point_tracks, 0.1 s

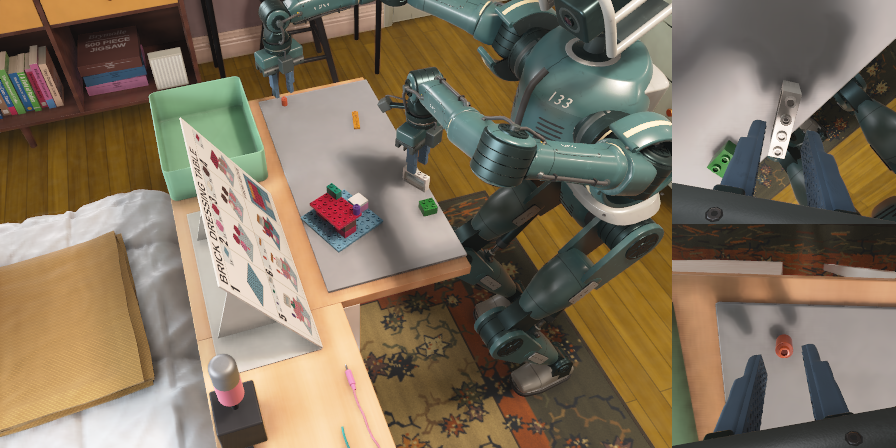R -135 -343 1605, 3 66 75, 85 -42 33, 30. L 179 -134 1385, 3 66 75, 67 -57 47, 30. Base. Camera 1028, -3 -66 -75
0: (277.3, 47.9, 1.515)
1: (273.4, 92.2, 1.597)
2: (290.5, 85.4, 1.613)
10: (420.5, 119.3, 1.295)
11: (423.4, 156.2, 1.397)
12: (409.5, 168.0, 1.373)
base: (0.000, 0.000, 0.000)

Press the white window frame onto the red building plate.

0: (277.1, 48.4, 1.517)
1: (273.1, 92.5, 1.598)
2: (290.3, 85.8, 1.615)
10: (420.5, 119.3, 1.295)
11: (423.4, 156.2, 1.397)
12: (409.5, 168.1, 1.373)
